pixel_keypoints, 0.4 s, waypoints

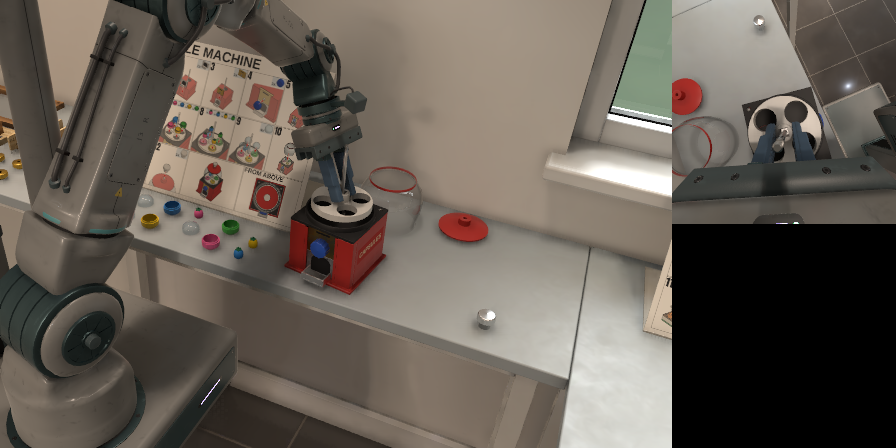R 10 -53 1103, 26 92 29, -66 39 -65, 21. Base. Camera 718, 7 -83 -56

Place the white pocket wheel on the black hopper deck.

R485354505508454499501461511 B500500500
